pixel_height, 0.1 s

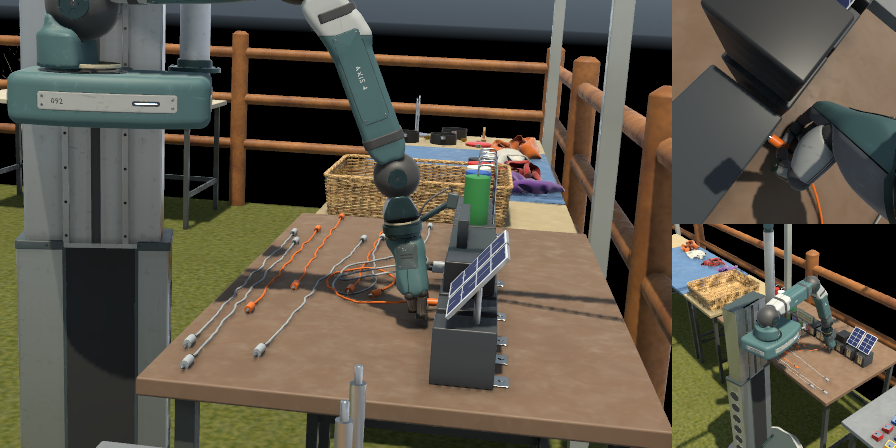R 171 473 1591, 26 77 59, -6 62 -78, 0, tips 18 36 105, 19 56 107, 7 45 63. Base. Camera 498, 1 21 98, 100 -4 0

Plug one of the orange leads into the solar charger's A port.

R429304027500500499501t504521487i505480485m500500500 B500500500
